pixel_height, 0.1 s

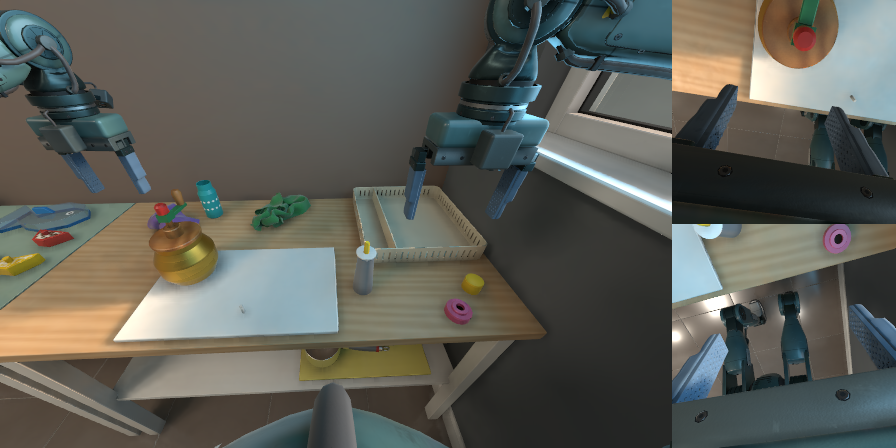R 165 173 266, 0 100 0, 100 0 1, 110. L -407 195 378, -1 100 0, 100 1 -2, 80. Base. Camera 492, 0 60 80, 100 0 0

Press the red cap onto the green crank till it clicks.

R452208318 L094194299500500500501 B500500500
